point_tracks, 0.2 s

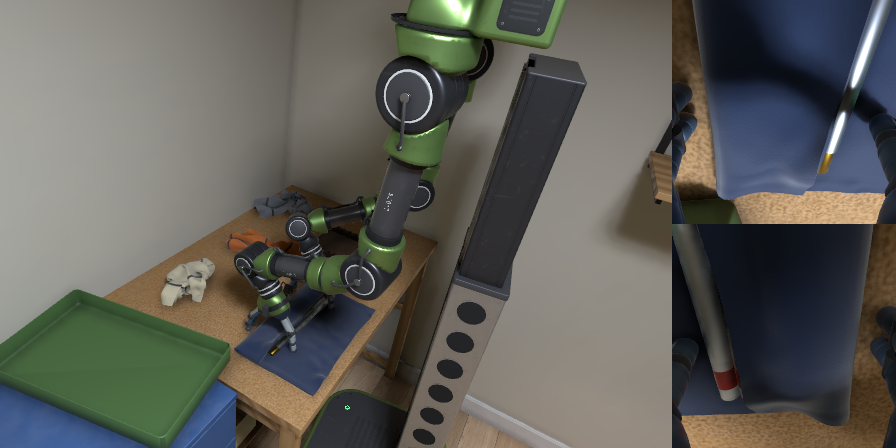R -75 220 1377, -13 84 53, -86 -35 36, 125, tips 0 -72 145, 12 70 147, -12 70 147. L -175 303 1220, -13 84 52, 86 36 -36, 125, tips 0 72 146, 12 -71 147, -12 -71 147. Base. Camera 939, 13 -84 -52
0: (314.5, 263.6, 1.314)
1: (330.8, 304.6, 1.351)
2: (291.0, 285.1, 1.403)
3: (0.000, -0.072, 0.145)
4: (0.012, 0.070, 0.147)
5: (-0.012, 0.070, 0.147)
10: (273.1, 301.2, 1.157)
11: (292.7, 346.5, 1.194)
12: (249.4, 322.6, 1.246)
13: (0.000, 0.072, 0.146)
14: (0.012, -0.071, 0.147)
15: (-0.012, -0.071, 0.147)
base: (0.000, 0.000, 0.000)

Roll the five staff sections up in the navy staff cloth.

0: (314.4, 263.7, 1.314)
1: (330.4, 304.5, 1.352)
2: (291.2, 285.3, 1.403)
3: (0.000, -0.069, 0.145)
4: (0.012, 0.068, 0.147)
5: (-0.012, 0.068, 0.147)
10: (272.9, 301.2, 1.158)
11: (292.1, 346.3, 1.195)
12: (249.5, 322.8, 1.246)
13: (0.000, 0.070, 0.146)
14: (0.012, -0.069, 0.147)
15: (-0.012, -0.069, 0.147)
